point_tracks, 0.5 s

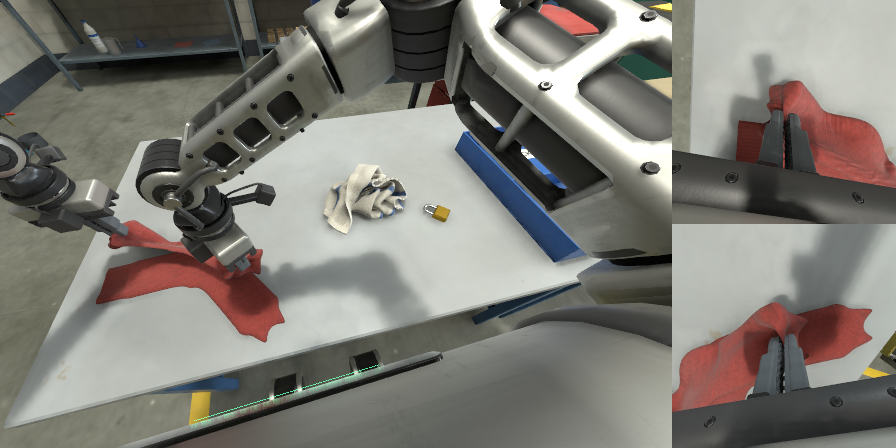R -176 70 415, -1 59 81, 73 56 -40, 4. L -446 13 456, -2 49 87, 97 -19 13, 4. Base. Head -14 54. Camera 453, 0 -59 -81
0: (211.2, 222.4, 0.318)
1: (236.3, 256.7, 0.419)
2: (243.4, 264.8, 0.410)
10: (52.4, 193.6, 0.352)
11: (122.5, 228.2, 0.458)
12: (109.4, 230.5, 0.455)
base: (0.000, 0.000, 0.000)
head: (-0.245, 0.942)

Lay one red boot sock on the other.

0: (217.9, 272.8, 0.303)
1: (242.0, 295.9, 0.404)
2: (250.4, 305.5, 0.394)
10: (47.8, 236.5, 0.338)
11: (119.5, 268.1, 0.437)
12: (104.6, 271.5, 0.433)
